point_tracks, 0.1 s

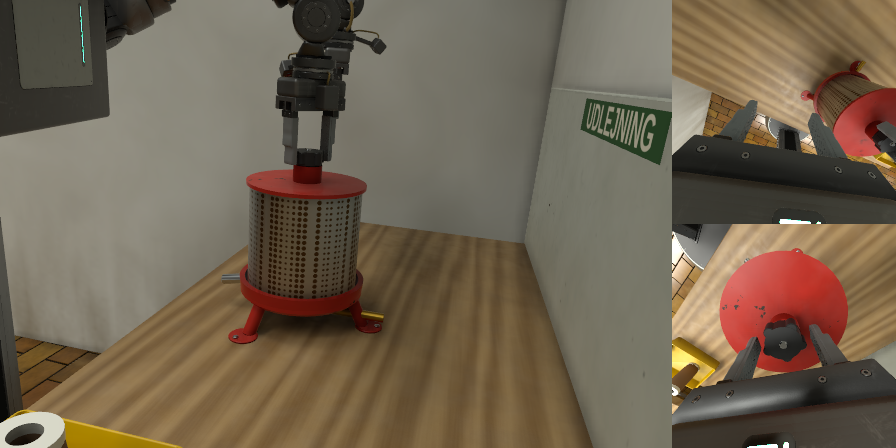R -45 -113 857, -7 96 28, 69 -16 71, 69. L -5 -231 1070, -7 96 28, 1 28 -96, 72. Base. Camera 426, 7 -96 -28
0: (311.8, 78.3, 0.823)
1: (287.3, 156.0, 0.826)
2: (326.6, 152.3, 0.888)
10: (336.6, 48.4, 1.036)
11: (332.8, 111.7, 1.026)
12: (332.5, 108.4, 1.114)
base: (0.000, 0.000, 0.000)

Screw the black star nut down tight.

0: (311.8, 78.4, 0.823)
1: (296.7, 155.1, 0.840)
2: (318.2, 153.2, 0.874)
10: (336.4, 48.3, 1.036)
11: (332.6, 111.6, 1.026)
12: (332.4, 108.3, 1.114)
